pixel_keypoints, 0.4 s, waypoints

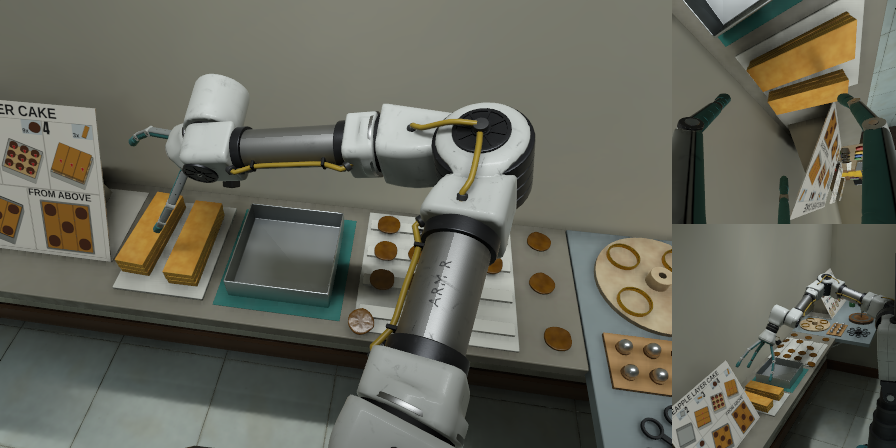R -305 -81 933, -49 26 83, -82 20 -54, 175, tips 0 -96 200, 83 48 200, -83 48 200. Base. Camera 1610, -2 -64 -77

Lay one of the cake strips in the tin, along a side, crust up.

R337393507398456468292449551t500500500i500500500m500500500
